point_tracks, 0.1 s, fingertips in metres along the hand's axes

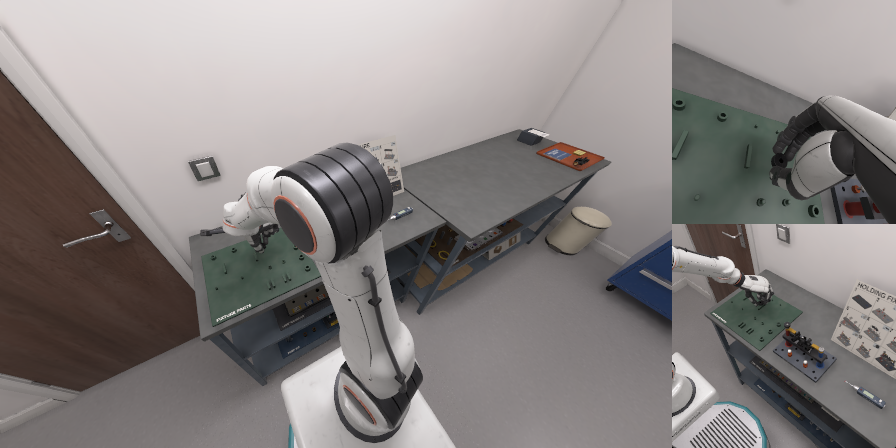R -281 80 844, -1 72 70, -13 -69 71, 19, tips 21 48 176, 33 88 178, 9 88 178, -15 61 80, -32 60 72. Base. Head -28 45. Camera 745, 0 -71 -70
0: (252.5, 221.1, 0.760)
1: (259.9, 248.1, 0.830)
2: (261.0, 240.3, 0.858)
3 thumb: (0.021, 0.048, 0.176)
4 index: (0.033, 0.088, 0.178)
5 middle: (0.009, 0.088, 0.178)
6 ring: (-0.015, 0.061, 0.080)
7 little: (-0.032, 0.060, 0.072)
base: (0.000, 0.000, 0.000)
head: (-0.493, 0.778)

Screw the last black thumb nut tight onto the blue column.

0: (261.4, 213.8, 0.773)
1: (268.3, 239.3, 0.849)
2: (268.0, 234.8, 0.866)
3 thumb: (0.023, 0.063, 0.171)
4 index: (0.033, 0.080, 0.176)
5 middle: (0.008, 0.081, 0.175)
6 ring: (-0.015, 0.062, 0.079)
7 little: (-0.031, 0.060, 0.072)
head: (-0.492, 0.778)
